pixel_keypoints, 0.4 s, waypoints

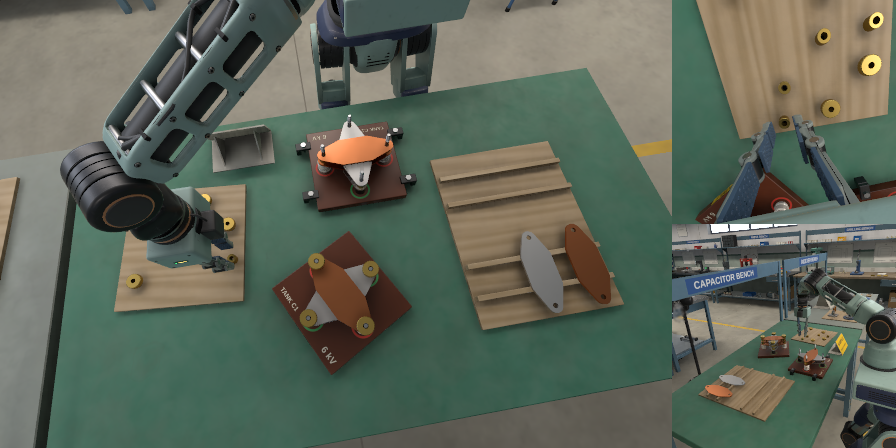R -209 56 562, 3 33 94, -16 -93 33, 29. Base. Camera 602, -3 -33 -94

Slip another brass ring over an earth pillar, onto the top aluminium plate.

R367522550394569540393528541 B500500500
